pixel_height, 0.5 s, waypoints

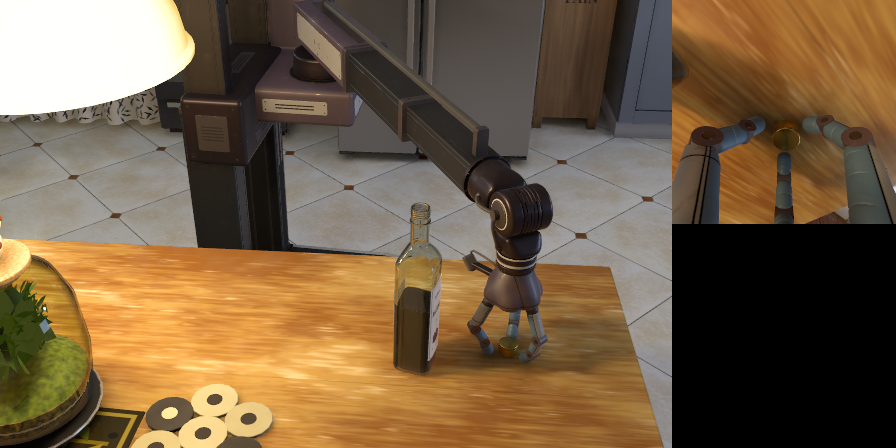R 258 849 1003, 1 100 -3, 99 0 16, 50, tips 0 -33 146, 28 16 147, -28 17 147. Camera 867, -1 52 85, 100 2 0

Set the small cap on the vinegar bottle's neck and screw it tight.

R507343018504500501491t500504500i496498500m505497500
